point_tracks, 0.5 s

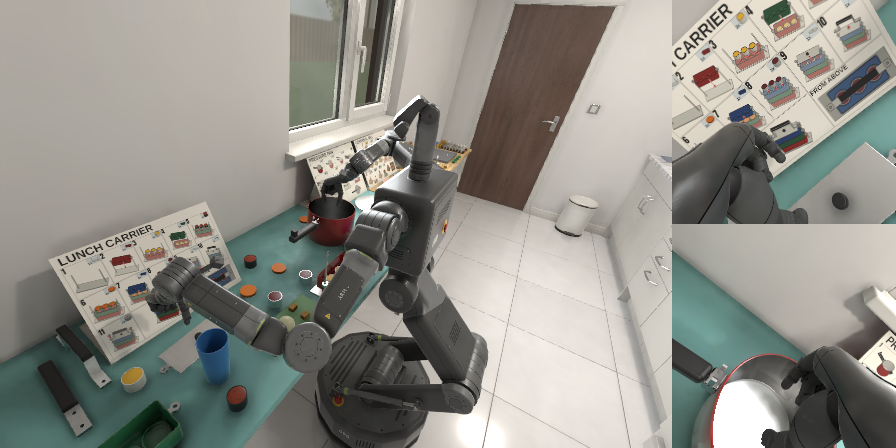R -20 -97 1269, -10 85 51, -84 -34 42, 32, tips 15 14 125, 15 79 125, 6 44 74, -10 40 66, -21 40 59. L -412 234 804, -6 84 53, 77 38 -51, 37, tips 15 -11 124, 15 -82 125, 7 -43 74, -10 -40 66, -22 -39 59. Base. Camera 764, 9 -85 -51
0: (332.9, 172.7, 1.207)
1: (335.5, 201.7, 1.258)
2: (325.1, 197.8, 1.280)
3: (0.015, 0.014, 0.125)
4: (0.015, 0.079, 0.125)
5: (0.006, 0.044, 0.074)
6: (-0.010, 0.040, 0.066)
7: (-0.021, 0.040, 0.059)
10: (167.5, 277.7, 0.739)
11: (184.0, 317.6, 0.789)
12: (173.0, 306.2, 0.818)
13: (0.015, -0.011, 0.124)
14: (0.015, -0.082, 0.125)
15: (0.007, -0.043, 0.074)
16: (-0.010, -0.040, 0.066)
17: (-0.022, -0.039, 0.059)
base: (0.000, 0.000, 0.000)

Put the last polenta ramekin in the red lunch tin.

0: (333.1, 172.6, 1.208)
1: (335.6, 201.7, 1.258)
2: (325.2, 197.8, 1.280)
4: (0.015, 0.078, 0.125)
5: (0.006, 0.043, 0.074)
10: (115.2, 321.1, 0.652)
11: (146.4, 353.4, 0.722)
12: (128.3, 344.7, 0.737)
13: (0.015, -0.010, 0.124)
14: (0.015, -0.083, 0.125)
17: (-0.021, -0.039, 0.059)
